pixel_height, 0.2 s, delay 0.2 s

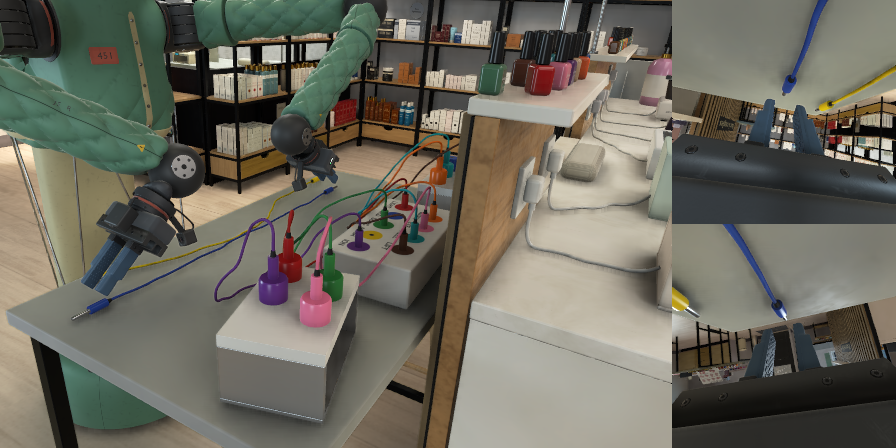R -334 381 648, -42 64 -64, 84 1 -55, 24. L -4 380 1203, 39 64 66, -86 0 51, 24. Camera 425, 2 39 92, 100 -4 0

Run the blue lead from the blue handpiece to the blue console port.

R098287035499500500500 L326180035501500500500
